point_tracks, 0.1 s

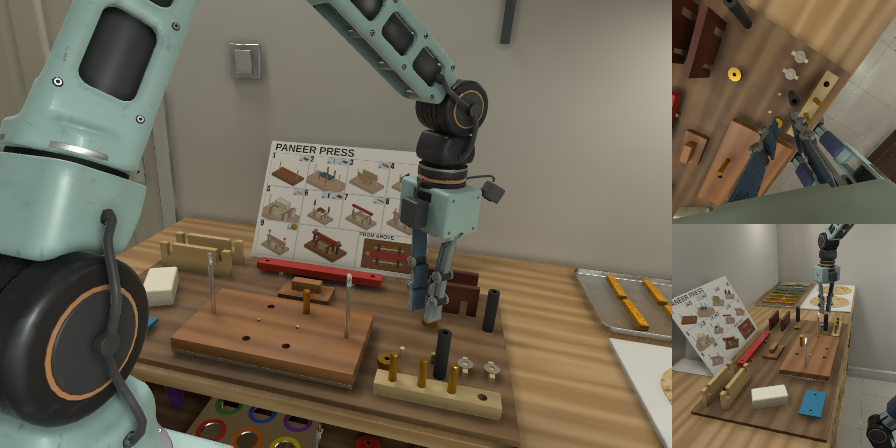R 131 115 644, -4 93 36, 50 33 -80, 24. Base. Camera 466, 3 -94 -35
0: (434.1, 225.2, 0.601)
1: (414.7, 294.2, 0.662)
2: (434.2, 308.2, 0.627)
base: (0.000, 0.000, 0.000)

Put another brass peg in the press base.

0: (457.9, 244.6, 0.565)
1: (435.9, 316.2, 0.625)
2: (458.0, 332.2, 0.589)
